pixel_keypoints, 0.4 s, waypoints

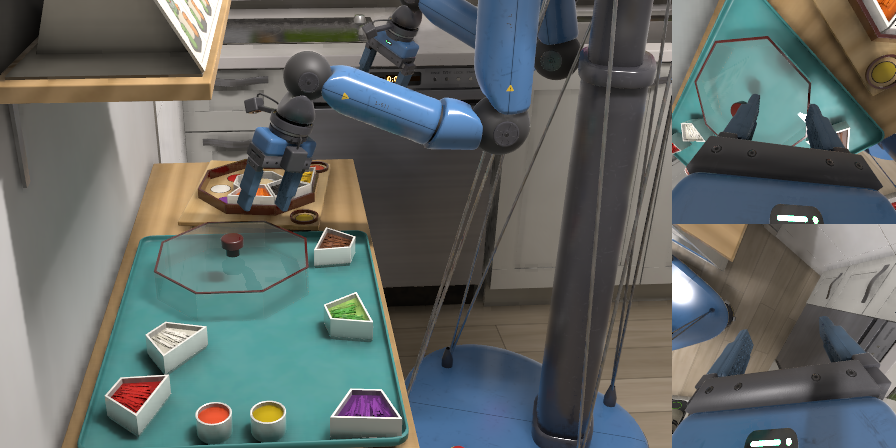R 96 -313 1901, -32 76 56, -66 -60 44, 94. L -118 -38 1400, -33 85 40, 76 -1 65, 65. Base. Camera 1479, 0 -90 -44

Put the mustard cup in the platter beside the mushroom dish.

R561220500 L451419406440526406409534387 B500500500
